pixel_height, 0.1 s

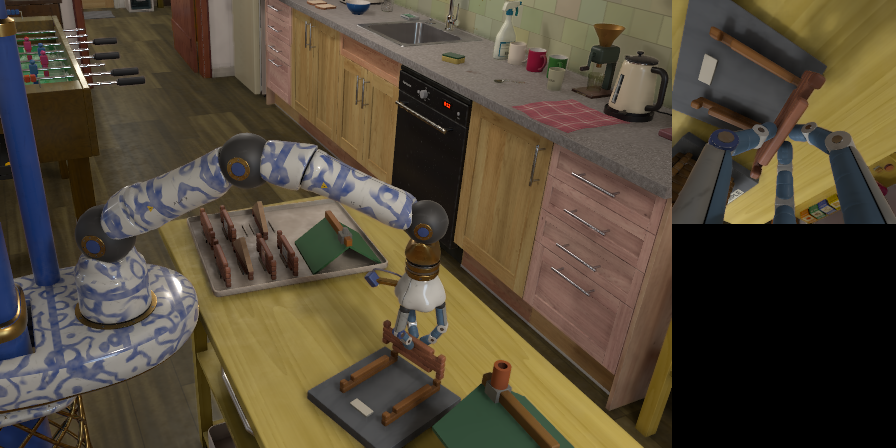R 178 786 1017, 3 100 3, 74 -4 67, 15, tips 0 -18 146, 12 8 145, -11 8 145. Base. Camera 900, 2 47 88, 100 -4 0

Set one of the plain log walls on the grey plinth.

R415341106500500501486t500504499i499498499m501498499 B500500500
